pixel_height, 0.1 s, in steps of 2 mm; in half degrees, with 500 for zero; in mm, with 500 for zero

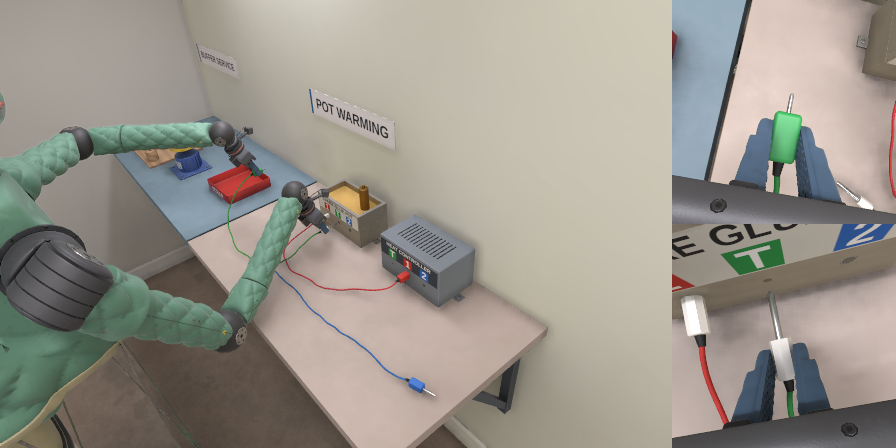R -151 990 1364, 34 91 25, 59 -1 -81, 17. L -388 825 1543, 36 89 26, 59 0 -81, 20. Camera 1967, -6 58 81, 99 10 0

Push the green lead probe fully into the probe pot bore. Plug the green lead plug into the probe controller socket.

R324227489500500500483 L256170571500500500480
